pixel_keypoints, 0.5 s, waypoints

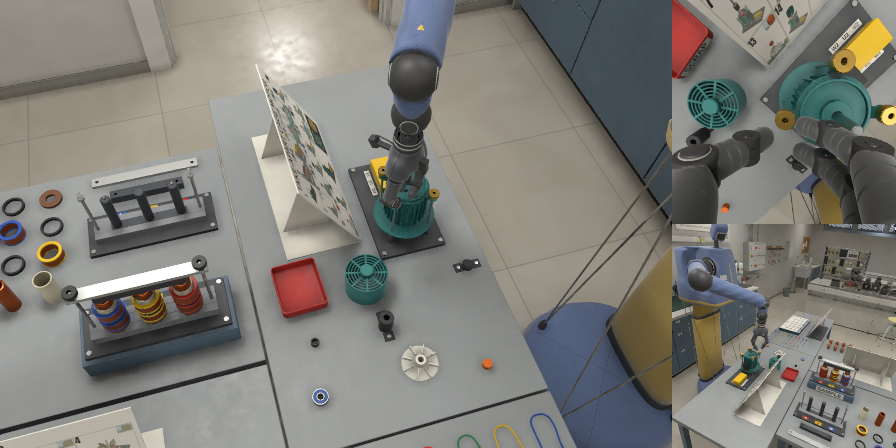R 146 -65 1414, 2 54 84, 56 -70 44, 21, tips 0 -22 177, 15 21 178, -15 21 178. Base. Camera 1357, 0 -56 -83

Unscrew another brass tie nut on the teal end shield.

R582407499570458504585457492t500500500i500500500m500500500 B500500500
